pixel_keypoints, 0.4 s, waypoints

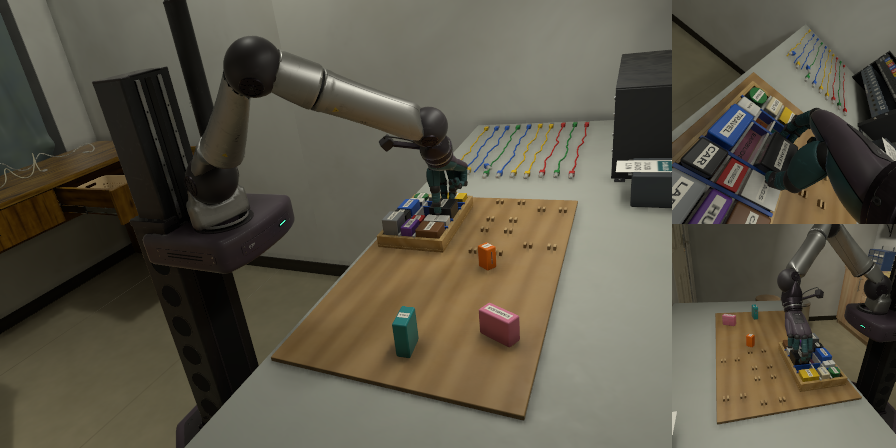R 245 -49 1156, 15 91 40, 43 -42 80, 54, tips 17 11 125, 21 80 126, 3 79 125, -10 40 66, -21 39 60. Base. Camera 1300, -17 -90 -40

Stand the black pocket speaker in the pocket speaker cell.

R601382493599469487610448499t499492500i502509500m501510500r500500499l500500500
